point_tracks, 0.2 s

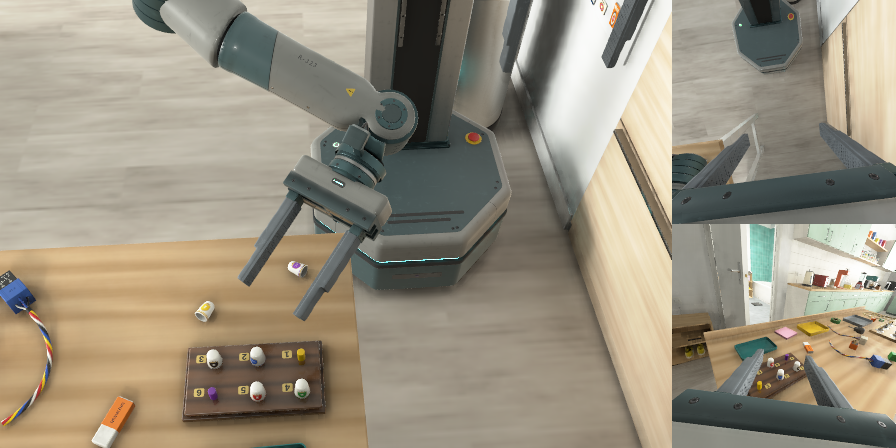R -73 82 785, -54 82 -18, -82 -45 36, 75. L 295 -220 853, 0 60 80, 100 -5 4, 128. Camera 797, 0 -60 -80
0: (327.9, 210.0, 0.807)
1: (305.9, 310.2, 0.768)
2: (245.0, 272.0, 0.802)
10: (586.0, -25.7, 0.757)
11: (612.7, 54.3, 0.856)
12: (502.6, 59.1, 0.850)

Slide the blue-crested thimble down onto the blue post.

0: (332.8, 201.4, 0.805)
1: (310.3, 301.4, 0.766)
2: (249.3, 263.2, 0.800)
10: (585.9, -25.5, 0.757)
11: (612.7, 54.6, 0.856)
12: (502.6, 59.4, 0.850)
